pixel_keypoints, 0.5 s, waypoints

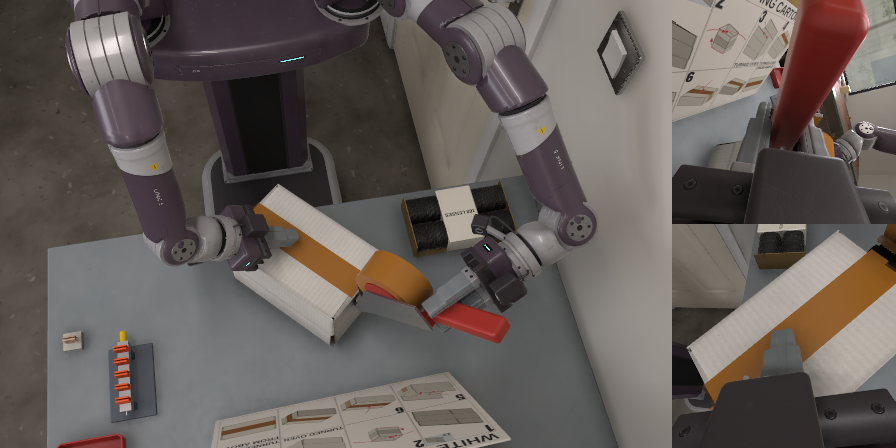R -80 23 1116, 69 1 72, 39 84 -38, 0. L 146 128 948, -81 59 4, -51 -66 -55, 27. Base. Camera 1205, 1 -42 -91

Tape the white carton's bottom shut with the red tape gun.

R395520506449513507453528507 L661575539591639545597651530 B500500500
